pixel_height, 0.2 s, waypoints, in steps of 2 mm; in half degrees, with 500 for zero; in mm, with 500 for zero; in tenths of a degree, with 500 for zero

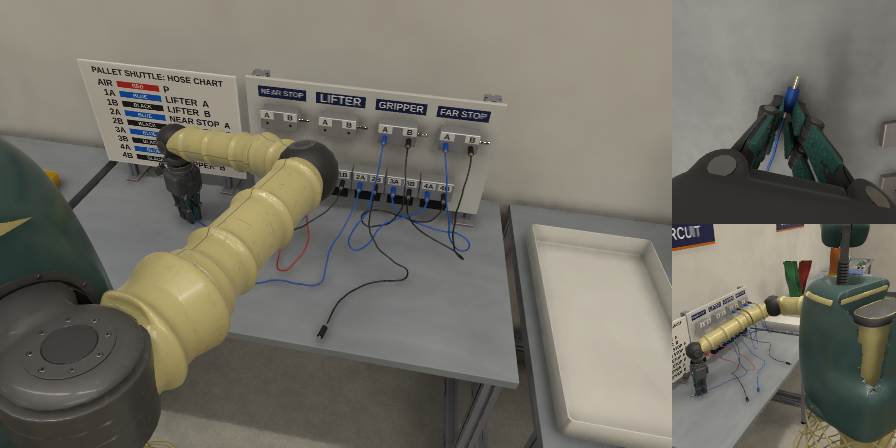R -377 867 1043, 0 100 0, 64 0 77, 13. Base. Camera 1665, 2 65 76, 100 -3 0

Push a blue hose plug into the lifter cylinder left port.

R189212400500500500487 B500500500
